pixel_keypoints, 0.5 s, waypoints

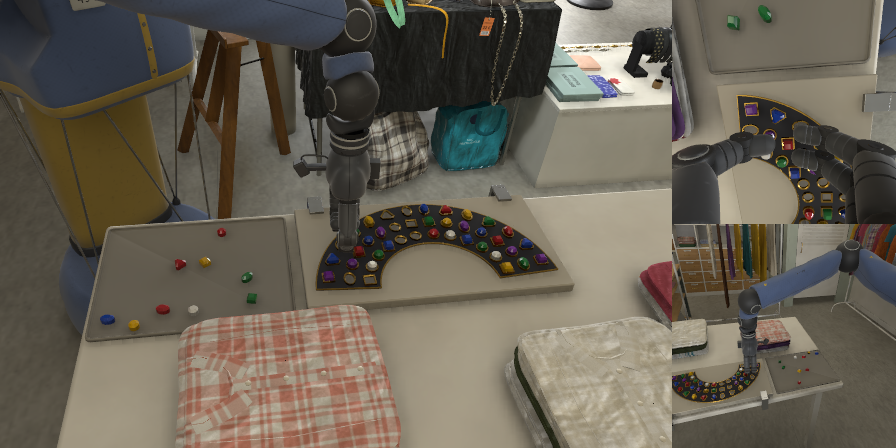R 15 20 994, -3 78 62, -2 -62 78, 19, tips 0 -22 158, 15 20 160, -15 20 160. Base. Camera 725, 3 -75 -66

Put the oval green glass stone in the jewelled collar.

R421454488430556482424533485t500500500i500501500m500501500 B500500500
